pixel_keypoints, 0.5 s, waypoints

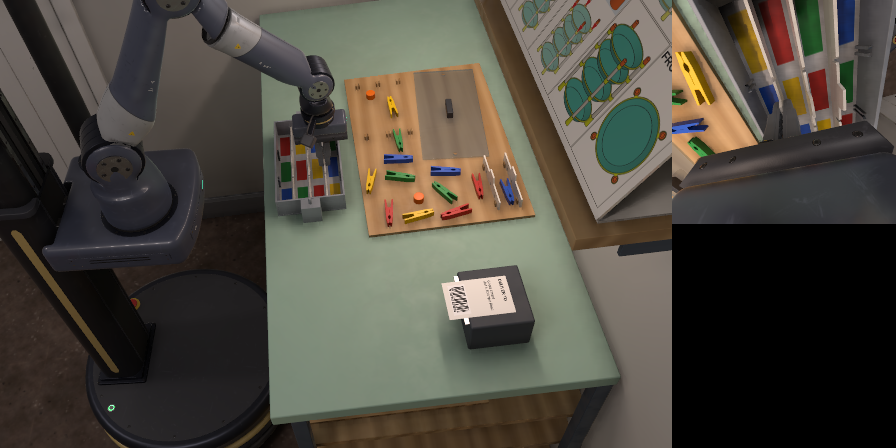R -26 -142 1477, 8 63 78, -99 11 1, 2. Base. Camera 1922, -8 -63 -77

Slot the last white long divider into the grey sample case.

R482341501494402501480404501 B500500500
